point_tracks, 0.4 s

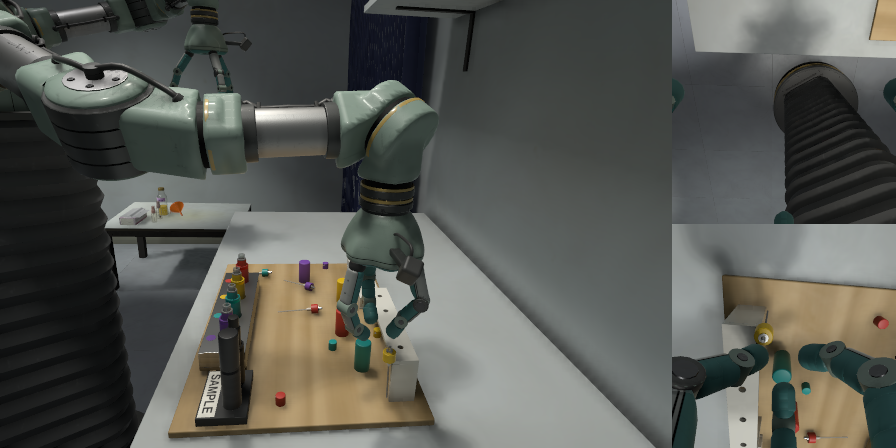R 49 122 502, -4 94 33, -94 -15 30, 25, tips 0 -21 147, 18 10 146, -18 10 146. L -302 -308 964, -4 94 33, 61 29 -74, 142, tips 0 82 147, 71 -41 147, -71 -41 147. Base. Camera 400, 4 -94 -33
0: (382.3, 231.3, 0.462)
1: (392.6, 325.9, 0.496)
2: (357.1, 317.7, 0.509)
3: (0.000, -0.021, 0.147)
4: (0.018, 0.010, 0.146)
5: (-0.018, 0.010, 0.146)
10: (204.8, 38.4, 0.924)
11: (221.7, 95.3, 0.904)
12: (195.9, 92.0, 1.024)
13: (0.000, 0.082, 0.147)
14: (0.071, -0.041, 0.147)
15: (-0.071, -0.041, 0.147)
base: (0.000, 0.000, 0.000)

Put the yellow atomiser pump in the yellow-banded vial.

0: (400.6, 237.1, 0.454)
1: (409.9, 333.7, 0.485)
2: (373.3, 324.3, 0.501)
4: (0.018, 0.011, 0.146)
10: (204.8, 38.4, 0.925)
11: (221.7, 95.3, 0.904)
12: (195.9, 92.0, 1.024)
